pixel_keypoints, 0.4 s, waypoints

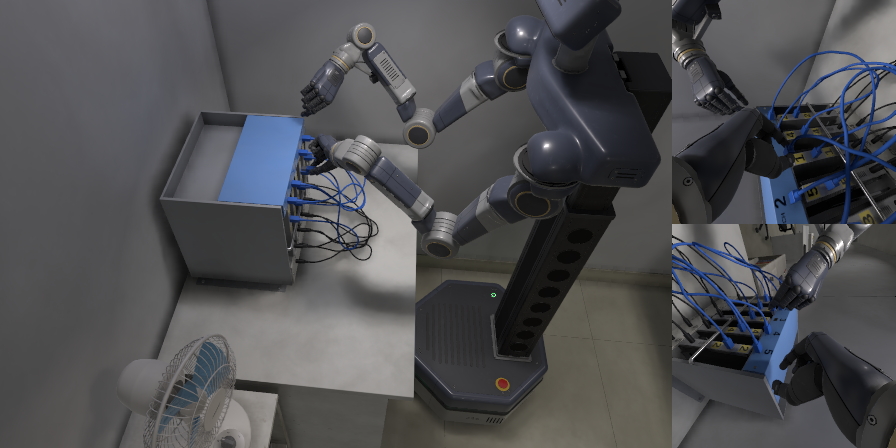R -82 -312 1393, -72 43 54, -8 73 -68, 9, tips 15 30 124, 15 64 126, 7 43 74, -10 40 66, -21 39 59. L -57 -146 1332, -66 41 63, -11 78 -62, 3, tips 15 -34 124, 16 -59 126, 7 -45 65, -10 -43 57, -21 -41 52. Base. Camera 1234, -2 -64 -77

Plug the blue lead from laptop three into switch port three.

R501290500470322502468333498t500500500i500500500m500500500r500500500l499500499 L501380494472416501473410497t501493498i500507498m500500500r500500499l500500500 B501500500
